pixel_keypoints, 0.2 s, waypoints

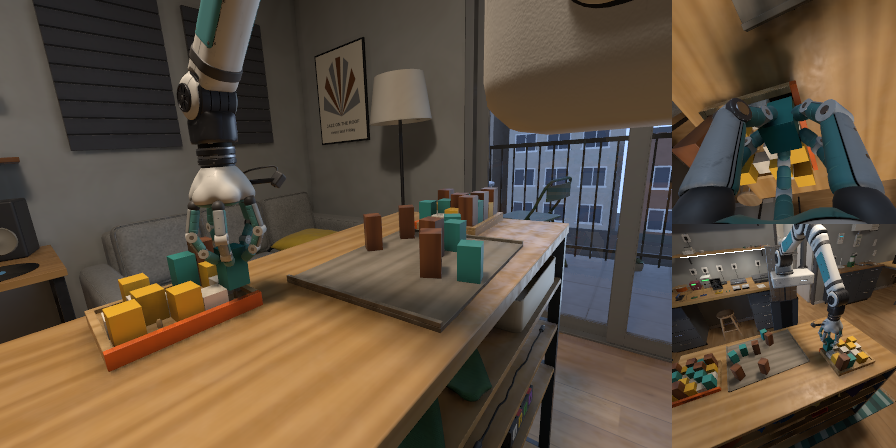R -182 50 549, 6 97 23, -45 24 -86, 38, tips 0 -26 146, 26 -8 146, 16 22 146, -16 22 146, -27 -9 147. Base. Camera 257, -8 -97 -22

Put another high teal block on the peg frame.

R386448503405544492386556515t500511495i486496495m490496496r508488494l518504492 B500500500
